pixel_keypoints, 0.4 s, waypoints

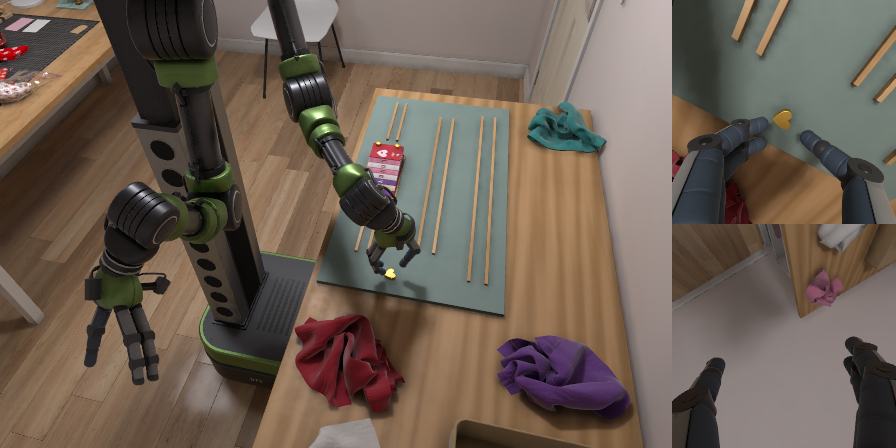R -331 212 742, 1 100 -2, 82 -2 -58, 126, tips 0 -75 146, 12 74 147, -12 74 147. L 132 94 1149, 3 67 74, 98 -18 12, 35, tips 0 26 145, 12 -25 147, -12 -26 146. Base. Camera 985, -4 -67 -74

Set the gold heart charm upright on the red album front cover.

R282589500 L556523528566567526542574526t500500500i500500500m500500500 B500500500
